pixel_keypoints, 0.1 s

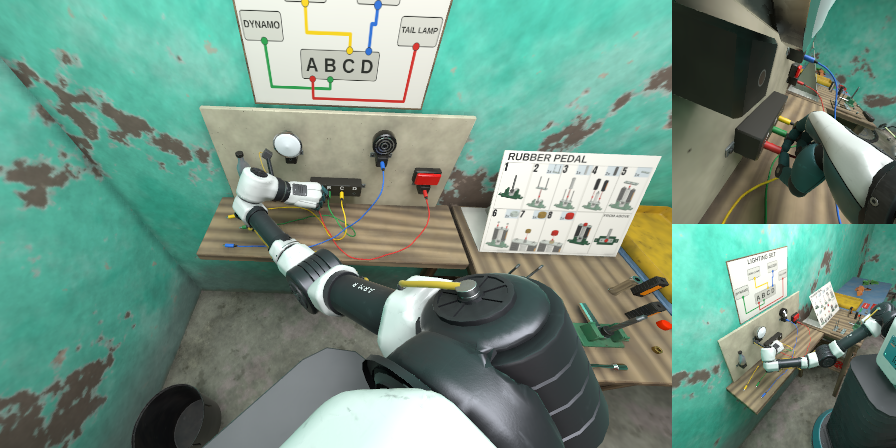R -57 -71 794, 24 29 92, 97 -15 -21, 0, tips 17 38 106, 19 53 108, 7 45 63, -10 42 56, -22 42 51. Base. Head -41 48. Camera 639, 2 -65 -76

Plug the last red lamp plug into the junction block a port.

R467437504477464505486461502t504519488i504481486m500500500r500500500l501499501
